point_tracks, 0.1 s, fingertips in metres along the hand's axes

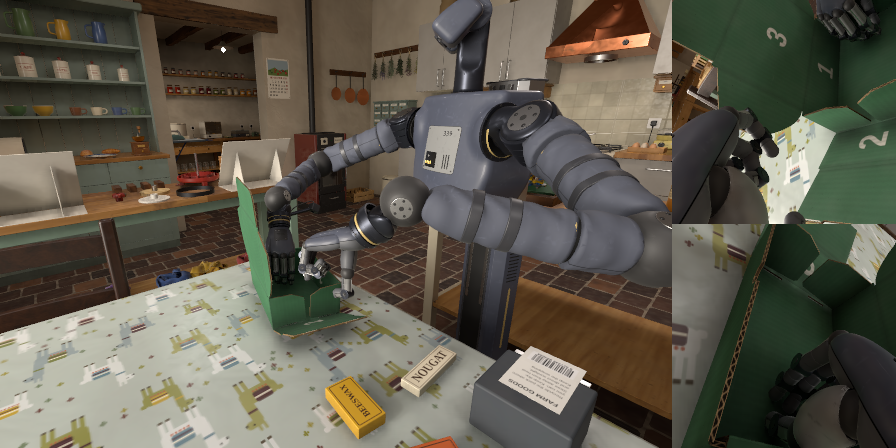R -129 145 915, 1 96 29, 18 29 -94, 7, tips 15 36 125, 21 60 126, 4 57 125, -12 57 121, -28 60 109. L -27 114 597, -27 94 21, 78 34 -52, 34, tips 15 -13 109, 15 -80 110, 6 -44 74, -10 -40 66, -21 -39 60. Base. Camera 433, -1 -95 -30
0: (285.0, 234.8, 0.880)
1: (287.0, 274.7, 0.928)
2: (287.5, 279.1, 0.902)
3 thumb: (0.015, 0.036, 0.125)
4 index: (0.021, 0.060, 0.126)
5 middle: (0.004, 0.057, 0.125)
6 ring: (-0.012, 0.057, 0.121)
7 little: (-0.028, 0.060, 0.109)
10: (338.7, 223.8, 0.572)
11: (331.6, 294.8, 0.583)
12: (308.4, 281.2, 0.610)
13 thumb: (0.015, -0.013, 0.109)
14 index: (0.015, -0.080, 0.110)
15 middle: (0.006, -0.044, 0.074)
16 ring: (-0.010, -0.040, 0.066)
17 little: (-0.021, -0.039, 0.060)
base: (0.000, 0.000, 0.000)

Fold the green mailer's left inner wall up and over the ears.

0: (285.2, 242.5, 0.894)
1: (287.5, 280.7, 0.946)
2: (288.1, 286.1, 0.916)
3 thumb: (0.014, 0.029, 0.126)
4 index: (0.021, 0.055, 0.124)
10: (336.3, 224.9, 0.572)
11: (330.3, 296.1, 0.582)
12: (306.0, 281.9, 0.612)
13 thumb: (0.016, -0.009, 0.115)
14 index: (0.016, -0.086, 0.118)
15 middle: (0.005, -0.045, 0.085)
16 ring: (-0.010, -0.038, 0.071)
